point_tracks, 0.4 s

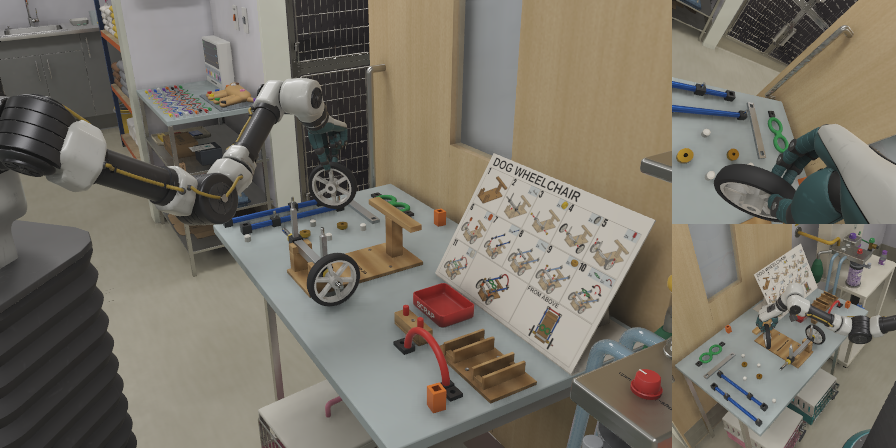R -17 -143 1512, 20 88 44, 28 -48 83, 15, tips 14 31 124, 24 61 125, 6 62 125, -10 43 56, -22 41 51. Base. Camera 734, -5 -91 -42
0: (317.1, 113.9, 1.459)
1: (325.6, 165.3, 1.498)
2: (329.9, 159.3, 1.527)
3: (0.014, 0.031, 0.124)
4: (0.024, 0.061, 0.125)
5: (0.006, 0.062, 0.125)
6: (-0.010, 0.043, 0.056)
7: (-0.022, 0.041, 0.051)
base: (0.000, 0.000, 0.000)

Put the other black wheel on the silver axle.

0: (297.7, 113.3, 1.474)
1: (309.2, 162.1, 1.521)
2: (309.3, 158.9, 1.539)
3: (0.016, 0.048, 0.118)
4: (0.023, 0.053, 0.122)
5: (0.006, 0.053, 0.122)
6: (-0.010, 0.042, 0.056)
7: (-0.021, 0.041, 0.051)
